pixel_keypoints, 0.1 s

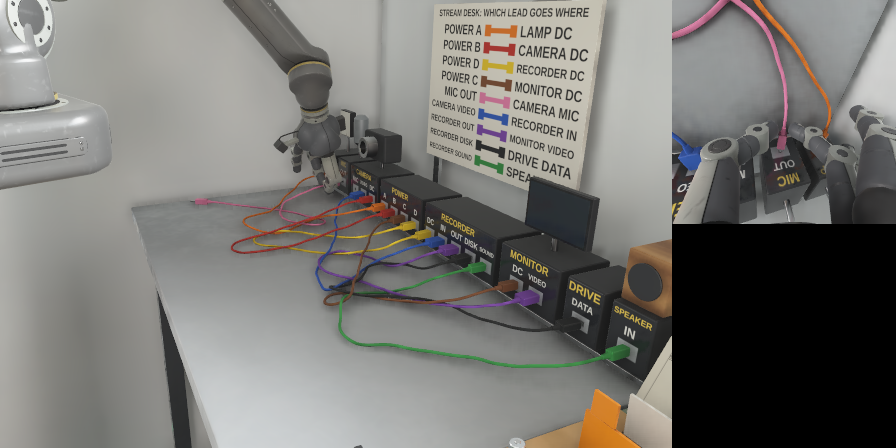R -26 -99 1356, 10 74 67, -45 -56 69, 12, tips 0 -20 176, 30 94 176, 0 16 178, -30 94 177. Base. Camera 1267, 0 -94 -34

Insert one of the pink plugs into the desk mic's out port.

R482370500490439502486431498t500504500i500530481m500496500r500530480 B500500500
